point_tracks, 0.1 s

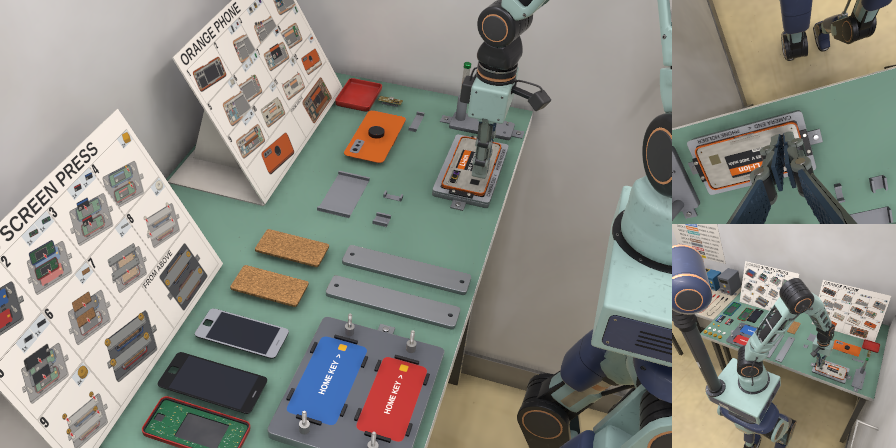R 256 -103 1477, -2 76 66, -34 61 -71, 3. Base. Camera 933, 2 -76 -64
0: (489.7, 106.9, 1.398)
1: (481.6, 160.9, 1.485)
2: (478.8, 168.2, 1.468)
base: (0.000, 0.000, 0.000)

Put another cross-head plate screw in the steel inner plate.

0: (487.9, 119.0, 1.399)
1: (479.7, 173.1, 1.484)
2: (477.2, 179.5, 1.469)
